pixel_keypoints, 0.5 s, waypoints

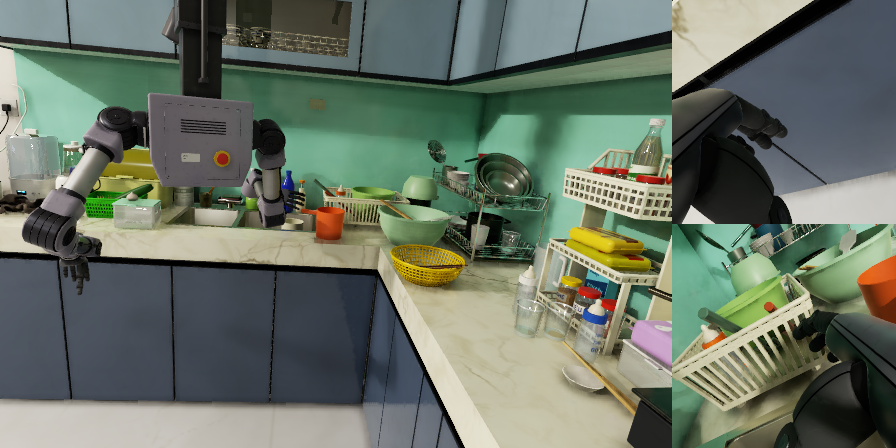R -229 -130 1999, 33 20 93, 93 9 -35, 96, tips 15 -35 109, 28 127 109, 5 129 110, -18 129 106, -44 119 89. L -904 216 1438, -8 96 26, 41 27 -87, 96, tips 15 12 123, 26 -105 124, 5 -106 125, -16 -106 122, -40 -102 103. Base. Camera 1349, 8 -96 -26

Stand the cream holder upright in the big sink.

done
